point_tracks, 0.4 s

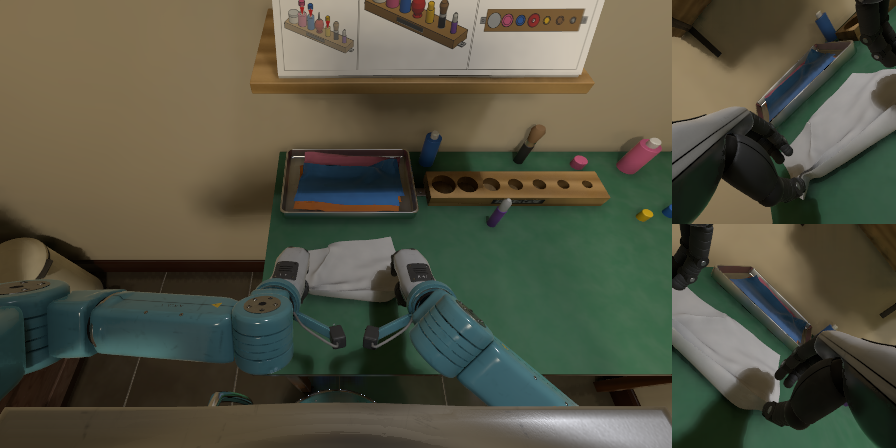R 115 110 575, 0 41 91, 2 -91 41, 31, tips 15 24 124, 21 70 126, 4 70 125. L -65 107 577, 0 41 91, -2 91 -41, 31, tips 15 -24 124, 21 -70 125, 4 -70 126. Base. Head 0 57. Camera 1361, 0 -54 -84
0: (412.6, 263.5, 0.466)
1: (399.1, 296.9, 0.565)
2: (397.2, 269.4, 0.586)
3: (0.015, 0.024, 0.124)
4: (0.021, 0.070, 0.126)
5: (0.004, 0.070, 0.125)
10: (291.4, 261.6, 0.467)
11: (298.9, 295.0, 0.566)
12: (300.6, 267.7, 0.587)
13: (0.015, -0.024, 0.124)
14: (0.021, -0.070, 0.125)
15: (0.004, -0.070, 0.126)
base: (0.000, 0.000, 0.000)
head: (-0.001, 1.000)

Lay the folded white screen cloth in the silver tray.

0: (413.9, 251.0, 0.462)
1: (400.2, 291.2, 0.556)
2: (397.9, 262.3, 0.581)
3: (0.015, 0.022, 0.124)
4: (0.021, 0.072, 0.126)
5: (0.004, 0.072, 0.125)
10: (291.1, 249.4, 0.463)
11: (298.4, 289.6, 0.557)
12: (300.5, 261.0, 0.582)
13: (0.015, -0.023, 0.124)
14: (0.021, -0.072, 0.125)
15: (0.004, -0.072, 0.126)
